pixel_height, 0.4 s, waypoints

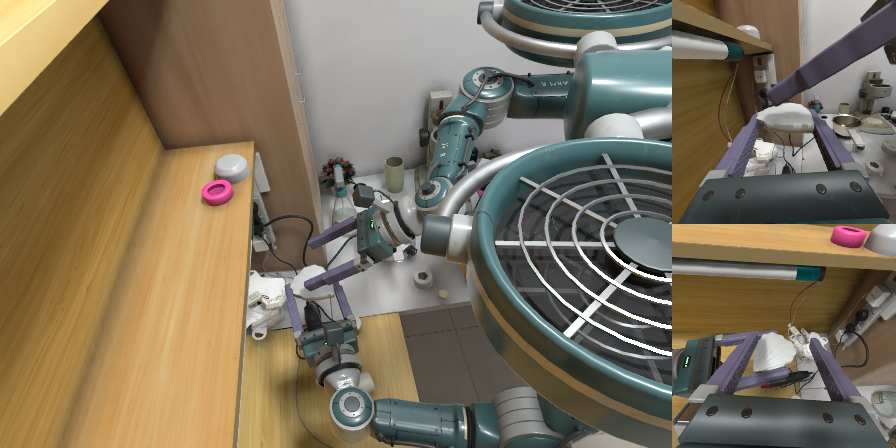R -100 526 442, -87 50 2, 2 0 100, 77. L -112 573 431, -28 0 96, 96 0 28, 67. Camera 852, -9 70 71, 99 12 0

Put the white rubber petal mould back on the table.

R313268324500501496500 L311284280500500500483
